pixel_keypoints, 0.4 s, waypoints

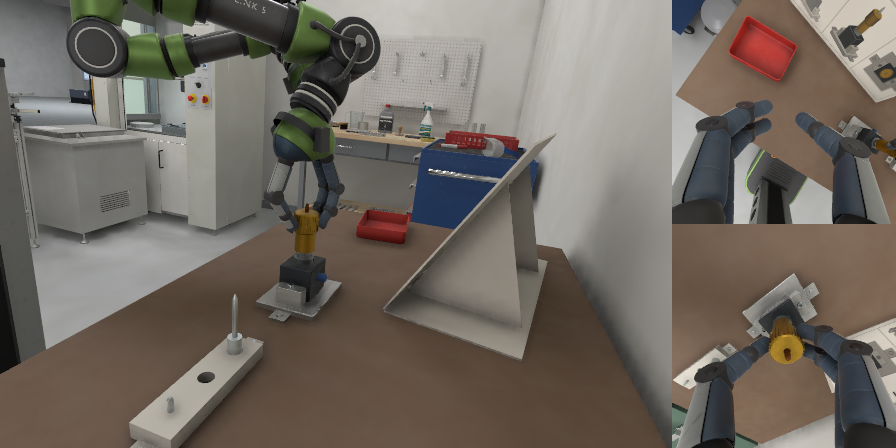R -45 -8 579, -2 94 34, 76 -20 62, 27, tips 0 -22 144, 12 22 147, -12 22 146. L -20 -179 821, 34 89 29, 17 24 -96, 25, tips 0 22 145, 12 -21 146, -12 -21 146. Base. Camera 296, 8 -95 -30

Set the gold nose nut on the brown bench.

R475362507471494499470484502t500513496i500489497m500489497 L468281500491369497488368504t500501500i500500500m500500500 B500500500
